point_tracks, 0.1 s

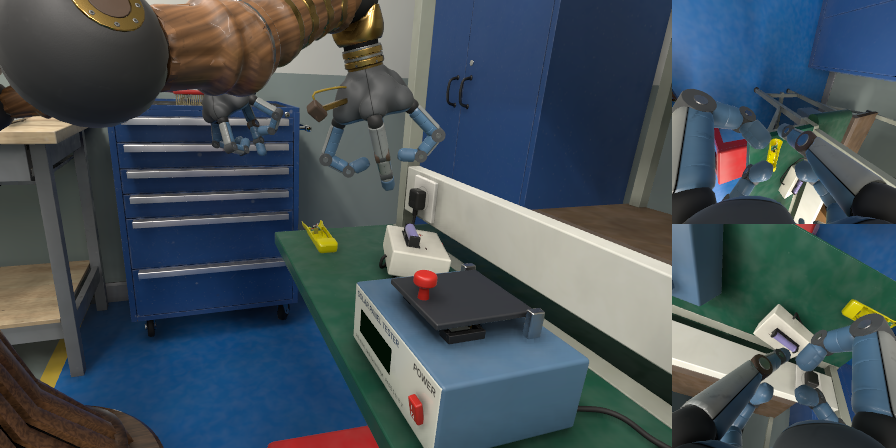R 85 -73 720, 23 90 37, 7 -39 92, 14, tips 0 0 179, 33 0 135, 0 34 132, -33 0 135. L -181 -178 1040, 47 75 47, 21 -61 76, 15, tips 0 0 179, 34 0 132, 0 -34 132, -34 0 132. Camera 325, 4 -95 -31
0: (372.2, 106.4, 0.676)
1: (387.0, 182.2, 0.704)
2: (386.1, 176.0, 0.735)
3: (0.000, 0.000, 0.179)
4: (0.033, 0.000, 0.135)
5: (0.000, 0.034, 0.132)
6: (-0.033, 0.000, 0.135)
10: (229.7, 104.6, 0.984)
11: (261.7, 145.1, 1.053)
12: (256.6, 152.1, 1.027)
13: (0.000, 0.000, 0.179)
14: (0.034, 0.000, 0.132)
15: (0.000, -0.034, 0.132)
16: (-0.034, 0.000, 0.132)

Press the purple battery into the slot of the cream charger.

0: (352.8, 101.4, 0.649)
1: (375.4, 177.4, 0.686)
2: (374.6, 169.6, 0.716)
3: (0.000, 0.000, 0.178)
4: (0.034, 0.000, 0.132)
6: (-0.034, 0.000, 0.132)
10: (229.8, 104.7, 0.985)
11: (261.7, 145.2, 1.054)
12: (256.7, 152.3, 1.027)
